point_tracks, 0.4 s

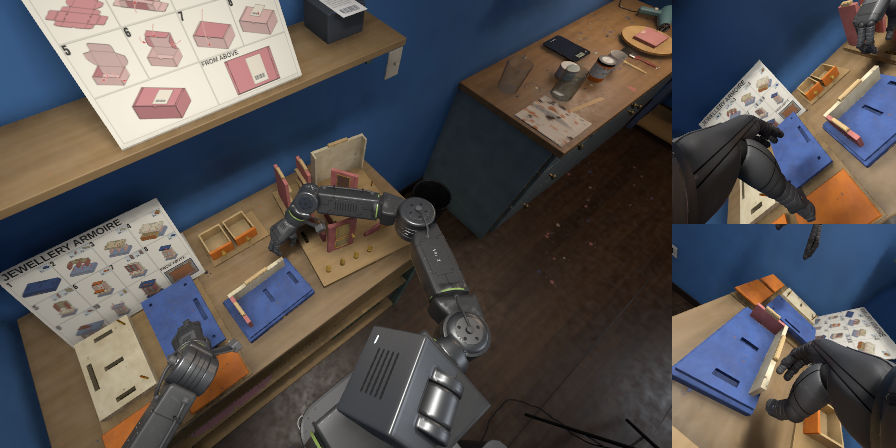R -158 74 1029, -4 53 85, -84 44 -32, 33, tips 12 16 104, 20 62 105, 5 62 105, -8 34 56, -18 33 50. L -310 280 783, -3 53 85, 60 69 -40, 81, tips 13 10 103, 18 -89 104, 3 -90 105, -11 -90 102, -24 -88 86. Base. Camera 1069, 4 -53 -85
0: (280.4, 226.6, 0.927)
1: (291.5, 242.8, 1.037)
2: (276.5, 250.7, 1.020)
3: (0.012, 0.016, 0.104)
4: (0.020, 0.062, 0.105)
5: (0.005, 0.062, 0.105)
6: (-0.008, 0.034, 0.056)
7: (-0.018, 0.033, 0.050)
10: (186.2, 328.5, 0.681)
11: (213.5, 359.8, 0.762)
12: (194.8, 324.2, 0.803)
13: (0.013, 0.010, 0.103)
14: (0.018, -0.089, 0.104)
15: (0.003, -0.090, 0.105)
16: (-0.011, -0.090, 0.102)
17: (-0.024, -0.088, 0.086)
base: (0.000, 0.000, 0.000)

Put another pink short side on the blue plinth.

0: (306.9, 203.0, 1.001)
1: (315.3, 220.6, 1.111)
2: (301.2, 227.0, 1.096)
4: (0.021, 0.062, 0.105)
5: (0.005, 0.061, 0.105)
6: (-0.009, 0.033, 0.056)
7: (-0.017, 0.033, 0.049)
10: (186.3, 328.5, 0.681)
11: (213.5, 359.7, 0.762)
12: (194.7, 324.2, 0.803)
